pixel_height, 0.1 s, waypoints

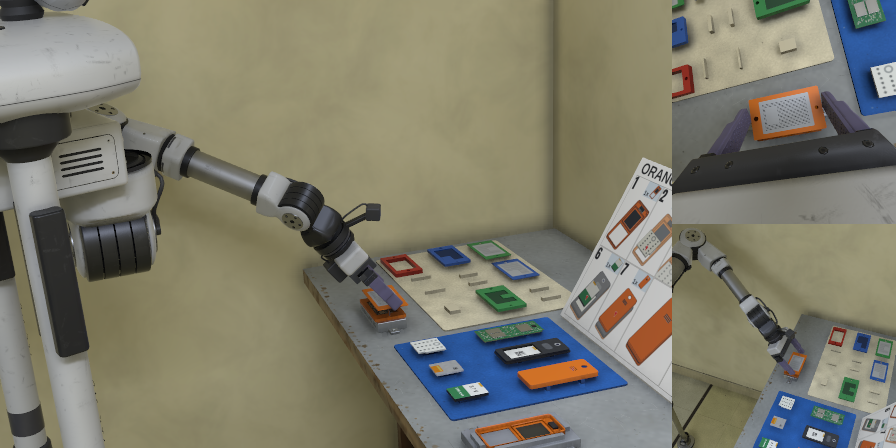R 41 649 1557, 59 79 17, 26 1 -96, 95. Base. Camera 703, -2 32 95, 100 7 0

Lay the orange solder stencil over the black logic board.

R381291051500500500493 B500500500
